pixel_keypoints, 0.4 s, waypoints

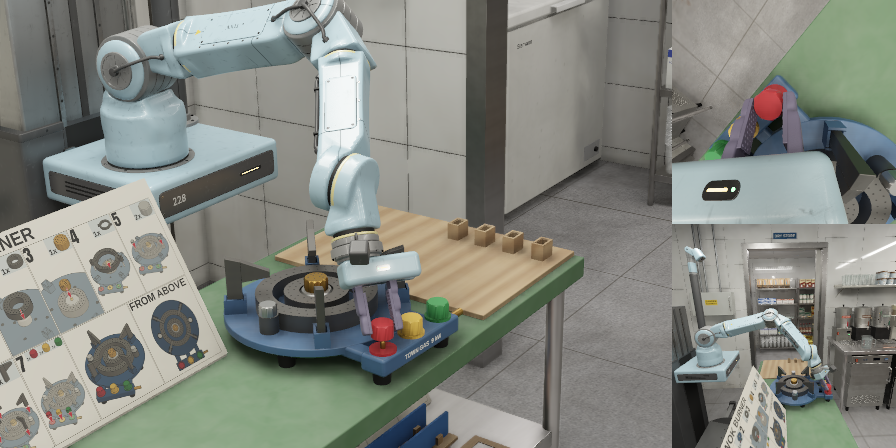R 45 132 1465, 17 97 -17, -96 13 -23, 30. Base. Camera 746, -4 -93 -37

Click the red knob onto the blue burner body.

R517524502540656500526658504 B500500500
